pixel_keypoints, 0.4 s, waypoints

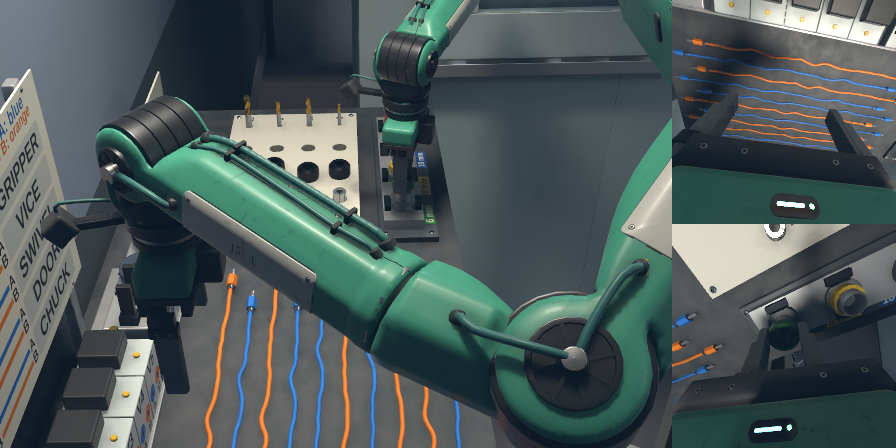R 107 -72 1349, 2 81 59, 26 -57 78, 35. L -144 107 812, 3 81 59, 1 -59 81, 110. Base. Camera 1676, -2 -81 -59

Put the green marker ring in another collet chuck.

R567342505562451508568429501 L334515500 B500500500
